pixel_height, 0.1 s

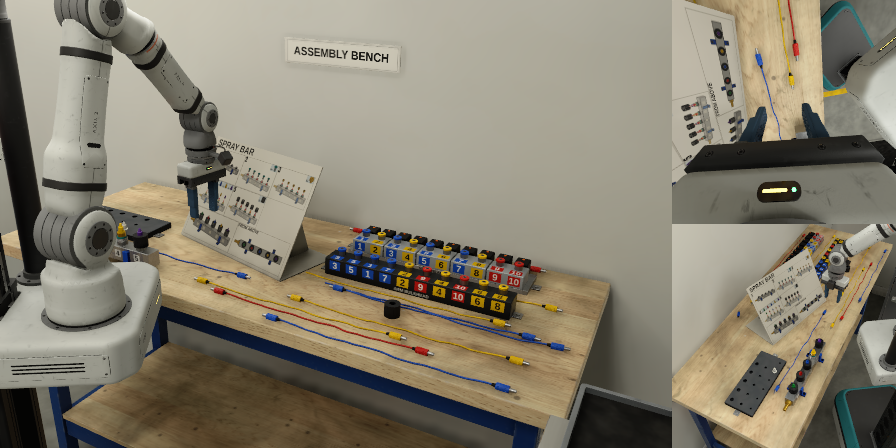R -306 554 1453, -1 100 0, -58 -1 -82, 50. Base. Camera 741, 1 38 93, 100 -1 0

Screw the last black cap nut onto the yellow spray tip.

R231213185500484499500 B500500500
